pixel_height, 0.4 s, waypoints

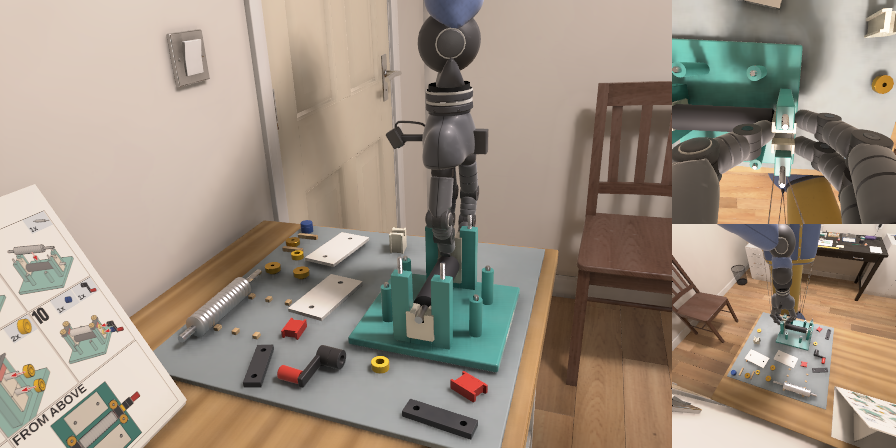R 136 326 712, 0 100 -1, 43 1 90, 18, tips 0 -21 177, 15 19 178, -15 20 178. Camera 429, -3 38 92, 100 8 0

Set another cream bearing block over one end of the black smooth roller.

R449234102500500500515t500491500i500509500m500508500
